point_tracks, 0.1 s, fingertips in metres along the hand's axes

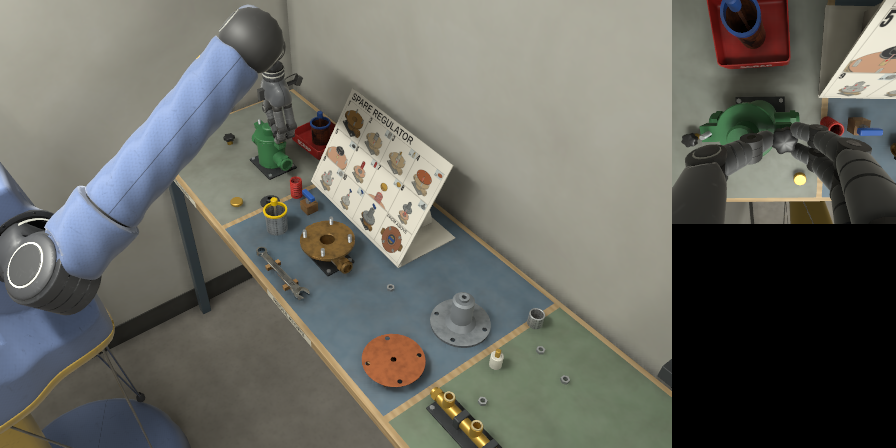R -161 -261 1869, 2 73 68, 51 58 -64, 20, tips 0 -24 175, 15 17 177, -15 20 178. Base. Camera 1233, -2 -73 -68
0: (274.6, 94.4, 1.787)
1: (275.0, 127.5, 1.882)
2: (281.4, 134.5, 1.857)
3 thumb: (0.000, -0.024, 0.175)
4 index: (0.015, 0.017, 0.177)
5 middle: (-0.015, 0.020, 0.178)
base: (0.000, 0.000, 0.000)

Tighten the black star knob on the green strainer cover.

0: (274.4, 94.3, 1.787)
1: (277.8, 128.3, 1.878)
2: (278.1, 133.4, 1.859)
3 thumb: (0.000, 0.014, 0.154)
4 index: (0.015, -0.011, 0.162)
5 middle: (-0.015, -0.014, 0.161)
